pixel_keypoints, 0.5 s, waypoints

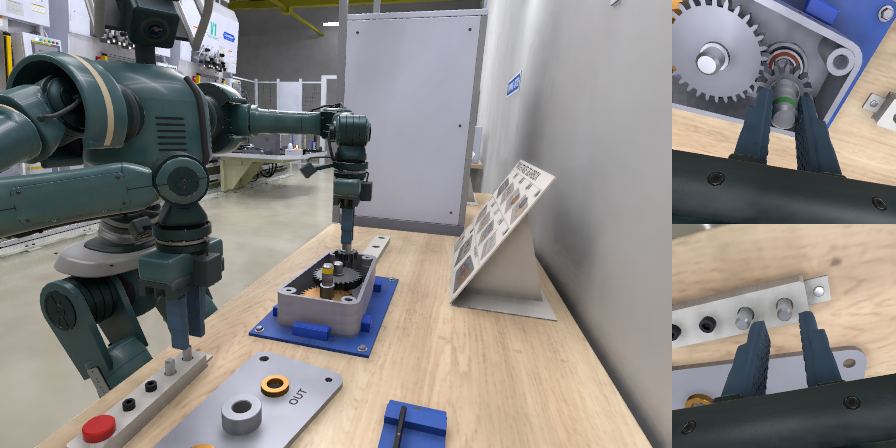R -197 146 539, -3 97 23, 29 -22 93, 24. L 23 25 822, -4 97 24, 15 -23 96, 19. Base. Camera 338, 3 -97 -24

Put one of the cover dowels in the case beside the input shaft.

R346545512 L514437504511522493510526515 B500500500
